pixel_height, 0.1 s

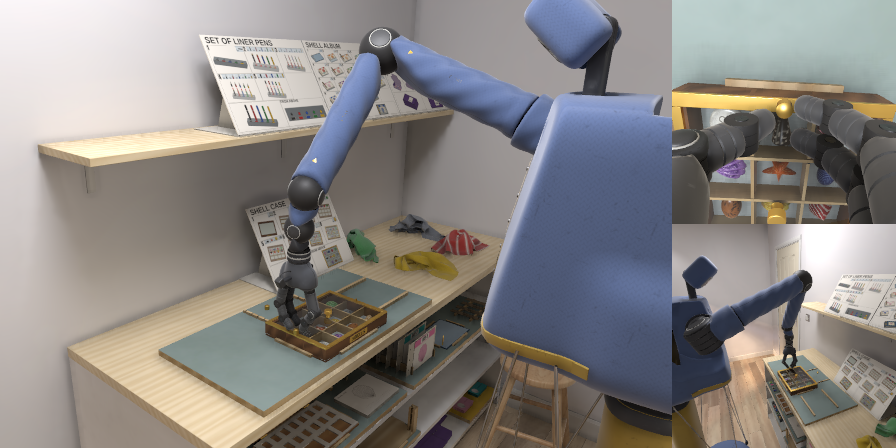R -78 684 1284, 0 100 1, -79 -1 62, 14, tips 0 -19 177, 15 18 178, -15 17 178. Base. Camera 772, 1 30 95, 100 -3 0

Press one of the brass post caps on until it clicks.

R295318098500500500499t500501499i500501500m500500500 B500500500
